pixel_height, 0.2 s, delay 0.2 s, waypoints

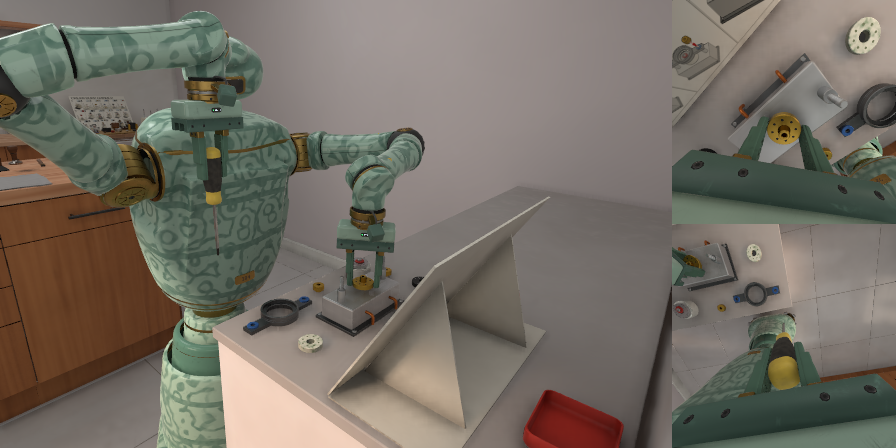R -216 151 717, -1 100 1, -64 0 -77, 29. L 65 376 755, -1 100 0, -99 -1 12, 43. Base. Camera 447, 1 32 95, 100 -2 0

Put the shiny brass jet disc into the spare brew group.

R211170296499500500490 L362283062500500500494 B500500501
